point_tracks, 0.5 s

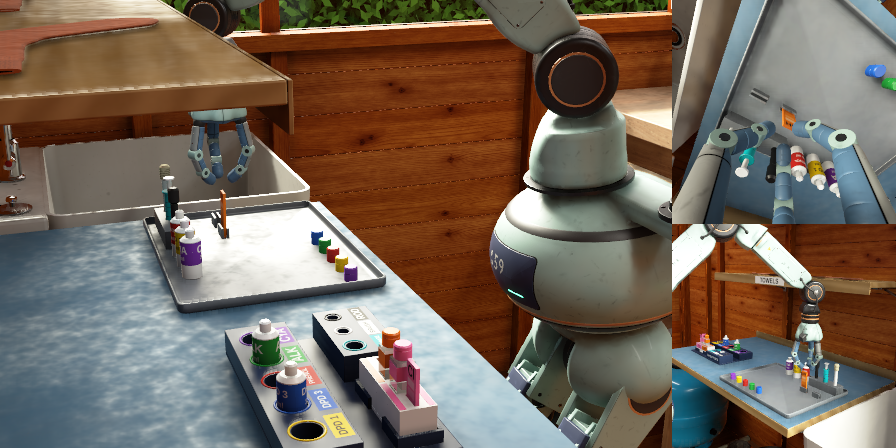R -188 -83 1523, 1 95 32, 31 30 -90, 24, tips 0 -20 147, 17 10 147, -18 10 147. Base. Camera 512, -1 -95 -32
0: (215.6, 98.8, 1.485)
1: (216.7, 168.6, 1.543)
2: (222.1, 175.3, 1.503)
3: (0.000, -0.020, 0.147)
4: (0.017, 0.010, 0.147)
5: (-0.018, 0.010, 0.147)
base: (0.000, 0.000, 0.000)

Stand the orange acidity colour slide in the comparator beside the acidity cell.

0: (216.4, 112.5, 1.492)
1: (217.6, 181.5, 1.550)
2: (222.7, 188.4, 1.510)
4: (0.017, 0.009, 0.147)
